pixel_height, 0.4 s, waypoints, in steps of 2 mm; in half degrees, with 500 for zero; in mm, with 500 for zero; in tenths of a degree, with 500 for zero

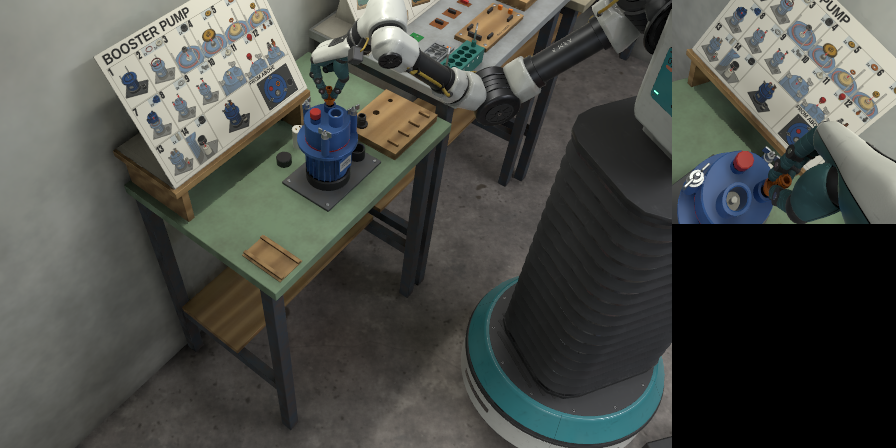R -18 886 1086, -4 100 -2, -92 -3 40, 4, tips 15 34 124, 24 50 125, 6 55 125, -10 43 56, -22 42 51. Base. Camera 1898, 0 77 63, 100 0 0

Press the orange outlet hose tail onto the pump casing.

R328094500500500501496t502512496i498492497m500495498r500500500l501500500 B500500500
